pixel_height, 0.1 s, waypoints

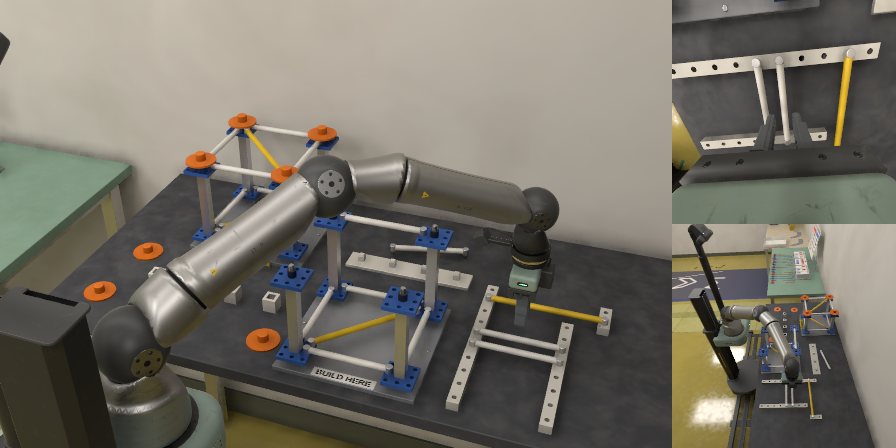R 322 946 1167, 0 100 0, 36 0 93, 24. Base. Camera 1032, -1 54 84, 100 2 0

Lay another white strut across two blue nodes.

R520322065500499501499 B500500500
